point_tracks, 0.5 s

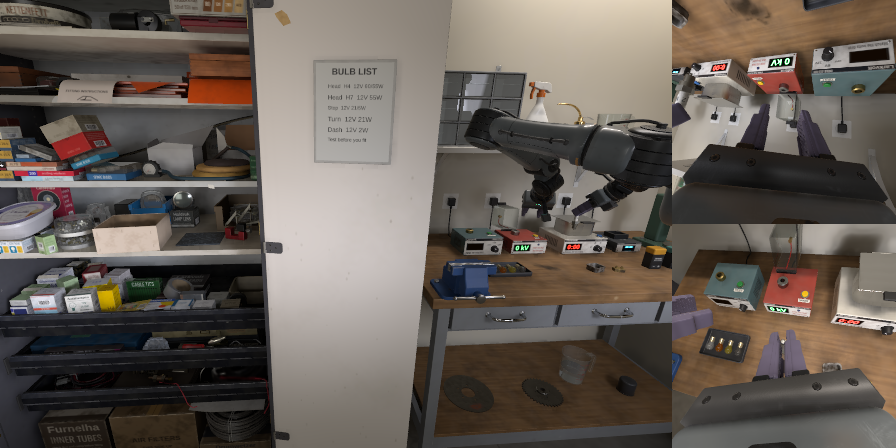R 903 -46 1242, -30 48 83, 91 -12 40, 10. L 739 -43 1260, 25 43 87, -94 -12 33, 40. Base. Camera 434, 1 -95 -30
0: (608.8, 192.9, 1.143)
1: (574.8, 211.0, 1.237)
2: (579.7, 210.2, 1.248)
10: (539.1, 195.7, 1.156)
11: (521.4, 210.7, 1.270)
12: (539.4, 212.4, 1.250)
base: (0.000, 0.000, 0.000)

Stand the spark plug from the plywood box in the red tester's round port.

0: (609.3, 193.4, 1.141)
1: (576.0, 211.4, 1.236)
2: (579.3, 210.9, 1.244)
10: (539.4, 196.2, 1.154)
11: (521.6, 211.2, 1.268)
12: (539.7, 213.0, 1.248)
base: (0.068, -0.007, 0.000)
